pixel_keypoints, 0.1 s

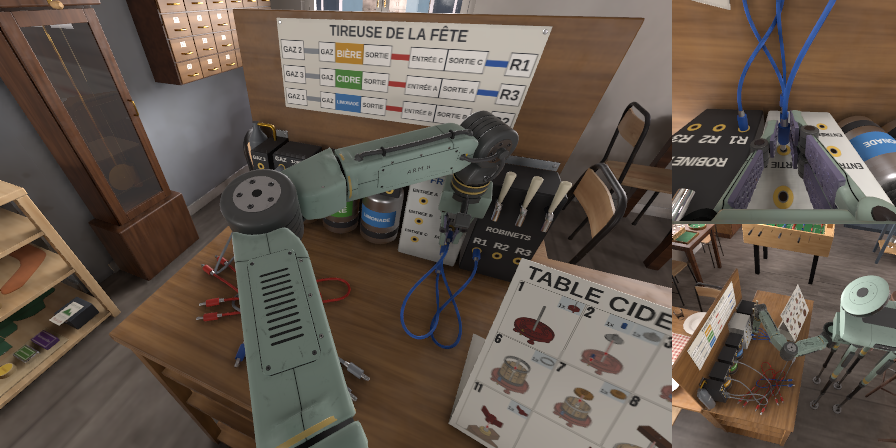R 256 25 646, 7 65 76, -93 -22 28, 14. Base. Camera 563, 0 -78 -63

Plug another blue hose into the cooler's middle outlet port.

R627455507617514509608511503
